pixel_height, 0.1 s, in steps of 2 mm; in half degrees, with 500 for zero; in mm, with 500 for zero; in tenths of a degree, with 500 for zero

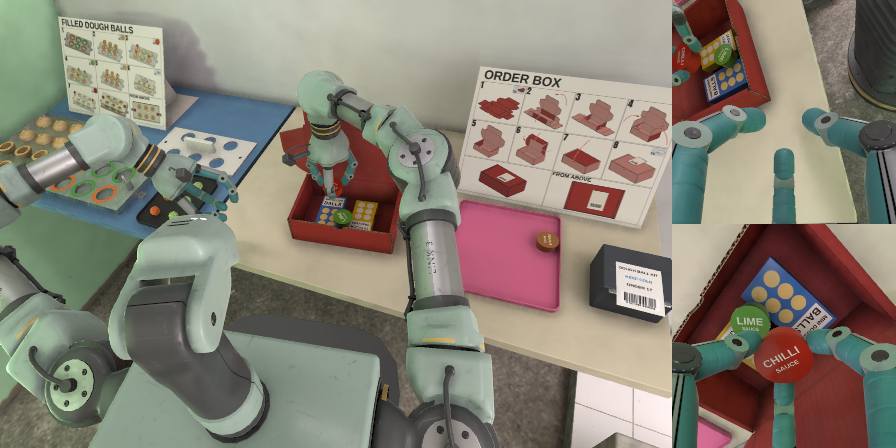R -64 674 697, 0 100 -1, 6 1 100, 40, tips 0 -29 146, 25 14 147, -23 14 146. L -284 620 597, 66 75 -7, -16 5 -99, 34, tips 0 25 147, 22 -12 146, -22 -12 146. Base. Camera 1593, -6 76 65, 100 8 0

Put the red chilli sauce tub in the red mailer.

R324194438501501500485t500512496i485491495m516491493 L224205487500500500501t500500500i501500500m499500500 B500500500
